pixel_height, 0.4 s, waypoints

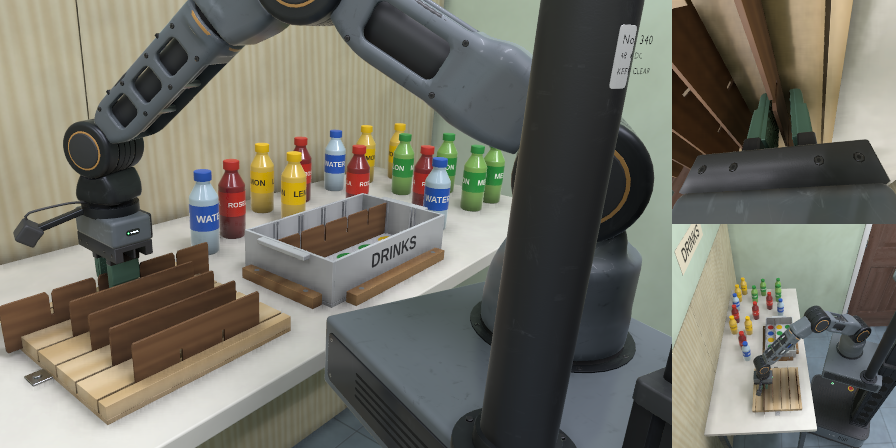R -280 342 704, 1 100 0, -76 0 65, 16. Base. Camera 388, 1 33 94, 100 -4 0

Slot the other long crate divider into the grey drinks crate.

R118282047500500500484
